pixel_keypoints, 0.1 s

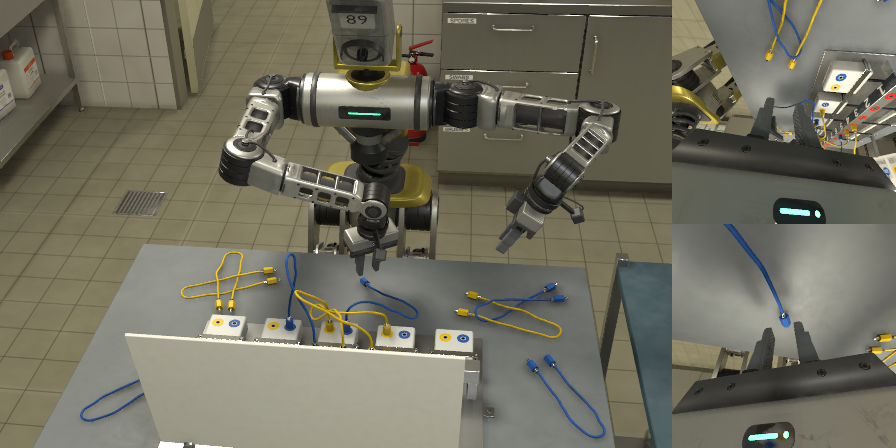R 71 97 1918, -5 70 72, -92 25 -30, 28. L 345 36 1744, -42 65 64, -33 55 -77, 28. Base. Camera 1240, -4 -82 -57

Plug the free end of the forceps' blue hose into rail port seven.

R533510501540560501521569501 L699467500 B500500500
